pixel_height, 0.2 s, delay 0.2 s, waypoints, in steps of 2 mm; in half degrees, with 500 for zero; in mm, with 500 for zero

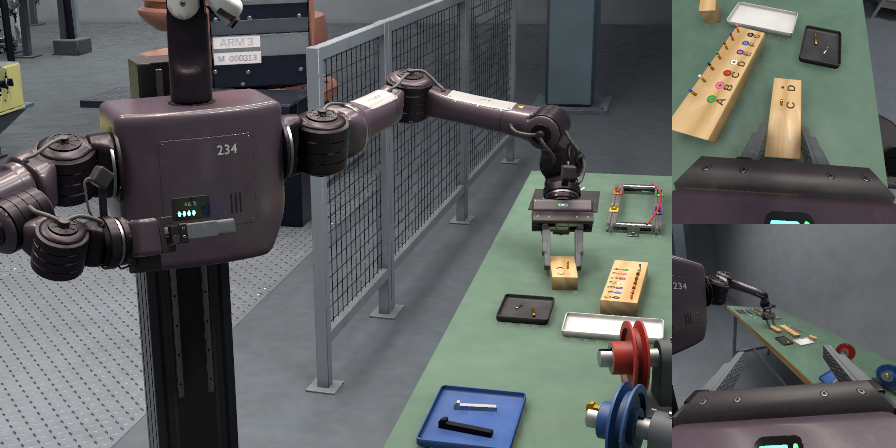R -191 433 1475, 82 7 56, 56 -29 -78, 110. L 399 654 1954, -10 75 -66, -99 0 15, 44. Camera 1526, -1 28 96, 100 3 0

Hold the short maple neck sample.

R204229546500500500500 L561249449499499501490
